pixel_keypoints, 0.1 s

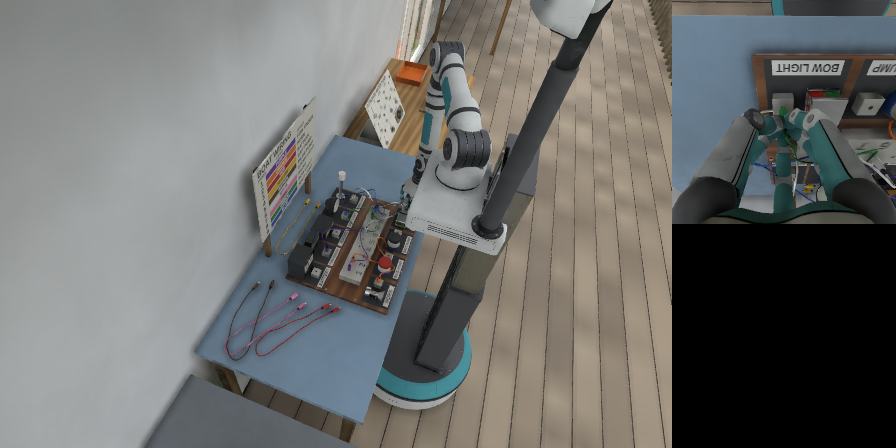R 318 -87 1837, -15 62 77, -96 10 -28, 1, tips 0 -7 144, 8 -2 144, 5 7 145, -6 7 145, -9 -2 145. Base. Camera 2196, 4 -65 -76

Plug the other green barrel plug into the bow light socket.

R579442503576469506564471500t500525478i464511463m477469462r523468462l537511462
